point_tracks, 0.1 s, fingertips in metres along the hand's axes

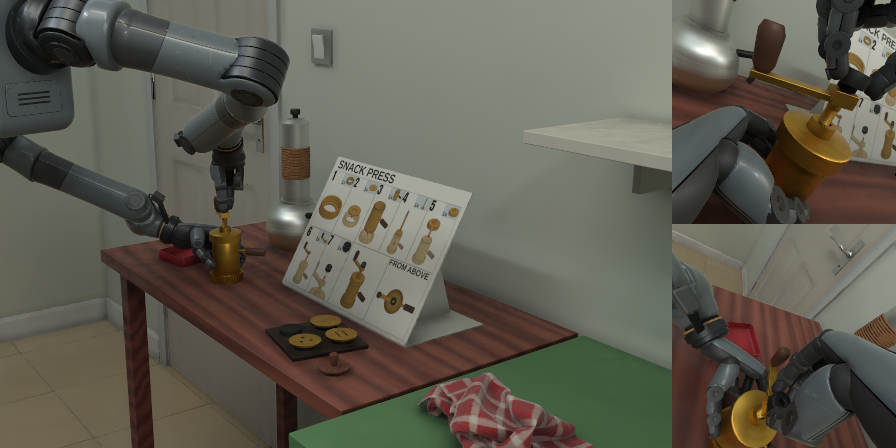R -236 -43 1849, 0 97 26, -2 -26 97, 13, tips 17 29 124, 25 60 125, 6 58 124, -14 43 57. L -236 77 1884, 54 64 -55, -79 17 -59, 49, tips 17 -13 123, 26 -79 125, 6 -80 125, -14 -43 57. Base. Camera 616, 0 -96 -27
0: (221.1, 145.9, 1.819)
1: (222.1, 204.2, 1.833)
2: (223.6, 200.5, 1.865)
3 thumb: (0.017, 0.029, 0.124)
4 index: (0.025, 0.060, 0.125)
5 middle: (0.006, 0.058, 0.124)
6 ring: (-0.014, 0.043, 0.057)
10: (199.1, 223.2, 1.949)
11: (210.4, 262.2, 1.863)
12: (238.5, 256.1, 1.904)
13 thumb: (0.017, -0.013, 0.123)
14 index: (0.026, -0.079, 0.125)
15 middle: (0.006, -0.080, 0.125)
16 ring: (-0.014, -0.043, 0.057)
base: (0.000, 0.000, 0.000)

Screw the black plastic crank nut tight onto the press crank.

0: (220.6, 147.8, 1.819)
1: (220.4, 205.3, 1.842)
2: (225.4, 203.1, 1.859)
3 thumb: (0.021, 0.061, 0.111)
4 index: (0.023, 0.042, 0.118)
5 middle: (0.006, 0.045, 0.118)
6 ring: (-0.013, 0.043, 0.057)
10: (199.4, 223.3, 1.949)
11: (213.7, 261.5, 1.867)
12: (235.8, 256.8, 1.900)
13 thumb: (0.022, -0.056, 0.110)
14 index: (0.024, -0.057, 0.120)
15 middle: (0.006, -0.057, 0.118)
16 ring: (-0.013, -0.043, 0.057)
